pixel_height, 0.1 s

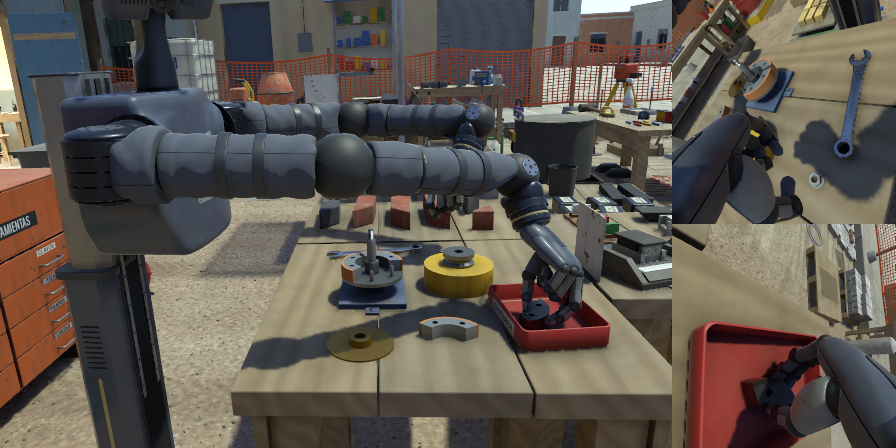R 305 391 767, -34 92 -18, 77 16 -62, 21, tips 15 27 125, 24 63 125, 7 64 126, -10 43 56, -22 42 50. L 217 329 1106, 0 100 0, 70 0 72, 15, tips 17 -26 106, 17 -68 107, 6 -44 74, -10 -41 66, -21 -38 59. Base. Camera 415, -1 29 96, 100 5 0

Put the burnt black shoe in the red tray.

R540312023500500500505t500498499i500505499m500503499r500500500l501499501 L443217086500500500501t500499501i500500500m500500500r500500500l501500499 B500500500
